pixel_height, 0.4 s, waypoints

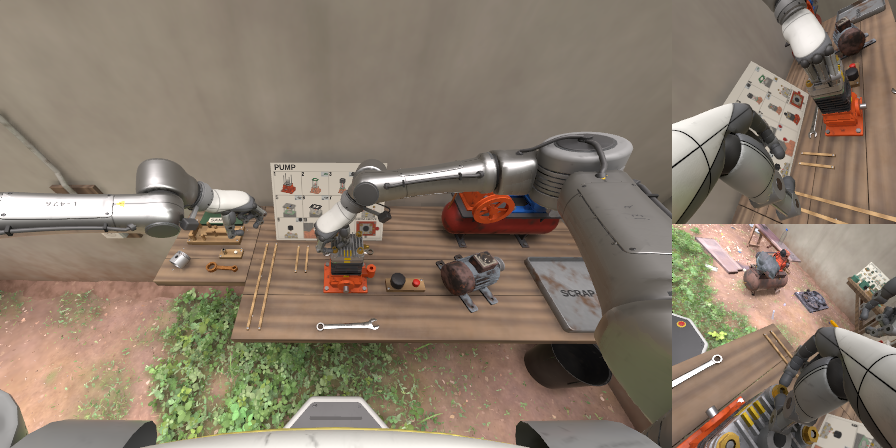R -4 562 397, 5 100 3, -93 6 -36, 2, tips 18 38 122, 20 64 124, 7 47 74, -11 44 66. L -233 503 415, 0 100 0, -79 0 -61, 13, tips 16 -30 122, 18 -72 123, 7 -47 80, -11 -43 71. Base. Head 0 49. Camera 781, 0 75 66, 100 0 0

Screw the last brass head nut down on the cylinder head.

R334249218504586504498t501512496i501486493m500500495r500501496 L248229278500500500501t500501500i500500500m499500500r500500500 B500500500
